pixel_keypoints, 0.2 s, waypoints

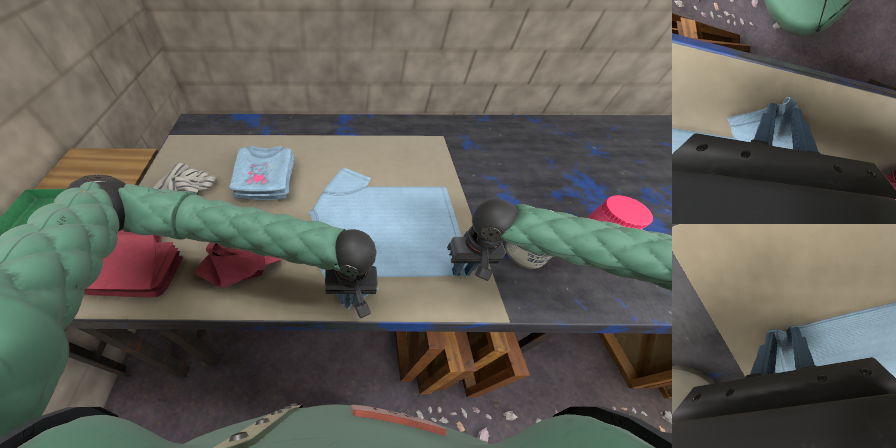R 330 121 769, 1 62 79, -100 0 1, 22. L 33 182 722, 0 61 79, -100 0 1, 22. Base. Head 0 52. Camera 1519, 0 -62 -79

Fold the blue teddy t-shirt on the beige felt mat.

R640530503629568503616568502 L514575503505610502519610502 B500500500
